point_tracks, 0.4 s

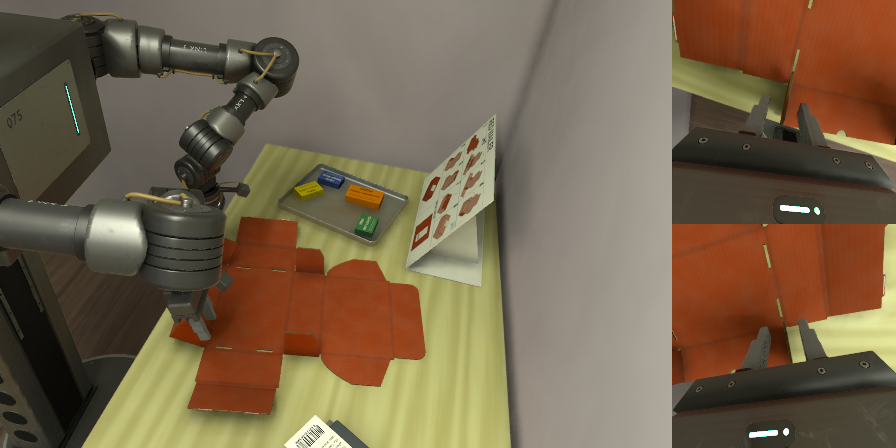R -257 200 1028, 16 76 63, -4 64 -77, 40. L -282 40 1228, 6 77 63, -3 64 -77, 40. Base. Camera 917, 8 -76 -64
0: (185.2, 282.0, 0.952)
1: (209.3, 311.8, 1.050)
2: (202.4, 335.6, 1.005)
10: (205.8, 199.4, 1.152)
11: (214.0, 248.1, 1.205)
12: (219.3, 231.5, 1.251)
base: (0.000, 0.000, 0.000)

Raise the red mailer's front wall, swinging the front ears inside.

0: (185.3, 282.1, 0.952)
1: (209.3, 311.8, 1.051)
2: (202.4, 335.6, 1.005)
10: (206.1, 201.3, 1.149)
11: (215.0, 247.8, 1.208)
12: (218.9, 235.6, 1.242)
